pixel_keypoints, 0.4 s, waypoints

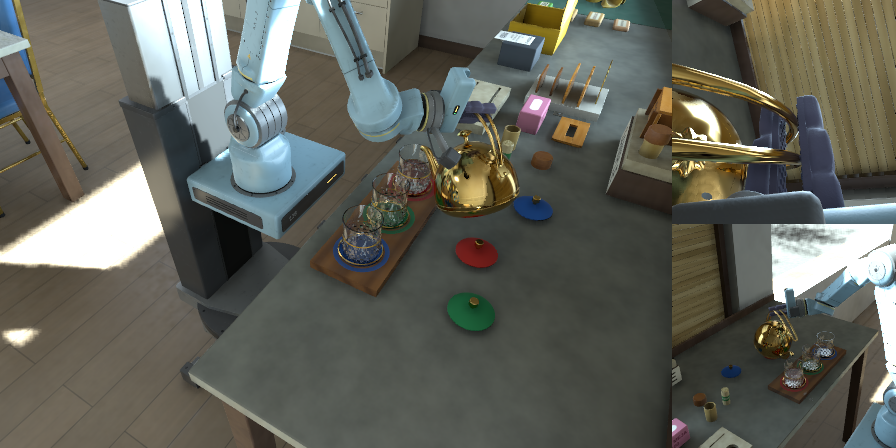R 256 -188 803, 98 -1 21, 15 -61 -78, 8. Camera 660, 1 -73 -68

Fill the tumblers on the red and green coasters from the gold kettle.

R569364427634366438639352445
